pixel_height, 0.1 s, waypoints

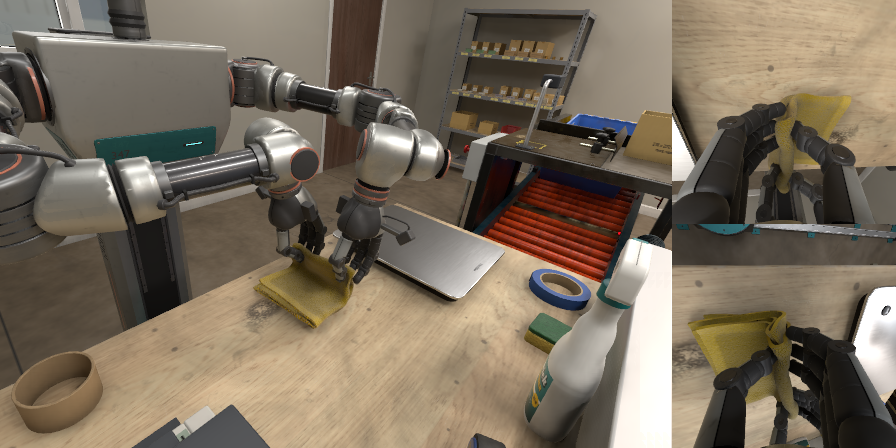R -35 376 591, 23 96 18, 60 -28 75, 8, tips 0 -13 146, 23 11 146, 0 12 148, -23 9 147. L 50 374 529, -16 99 -3, -62 -13 -77, 10, tips 0 14 146, 23 -7 146, 0 -14 147, -23 -9 147. Camera 445, 4 46 89, 100 -8 0

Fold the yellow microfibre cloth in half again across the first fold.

R305251061480500516492t500506498i500501500m500496499r500498499 L347272063490499509490t500497499i500500500m500502499r500502499
